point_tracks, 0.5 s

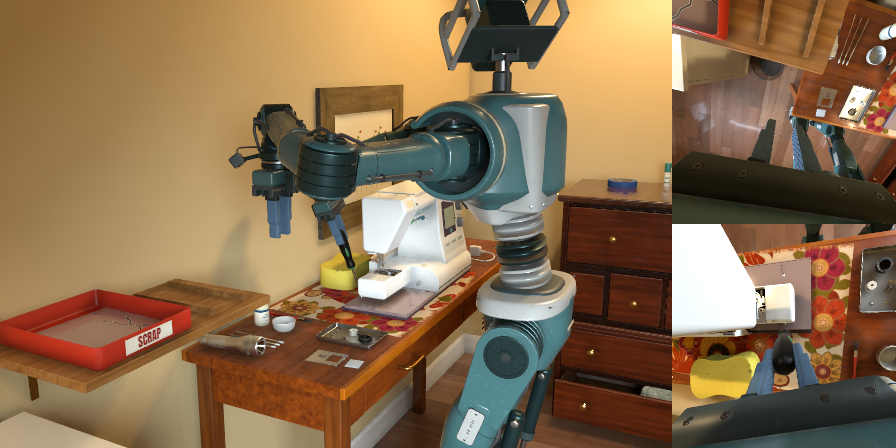R 15 39 1863, 34 91 22, -30 33 -90, 25. L -108 11 1318, 1 98 22, 48 -20 85, 24. Base. Camera 1382, -2 -98 -21
0: (325.4, 196.5, 1.836)
1: (342.9, 234.3, 1.883)
2: (338.0, 240.1, 1.842)
10: (277.3, 166.9, 1.292)
11: (285.4, 226.5, 1.337)
12: (272.8, 231.2, 1.299)
base: (0.000, 0.000, 0.000)

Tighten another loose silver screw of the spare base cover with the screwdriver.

0: (325.1, 196.6, 1.838)
1: (337.7, 237.4, 1.873)
2: (342.7, 237.0, 1.858)
10: (277.5, 167.3, 1.292)
11: (285.7, 226.8, 1.337)
12: (272.9, 231.6, 1.299)
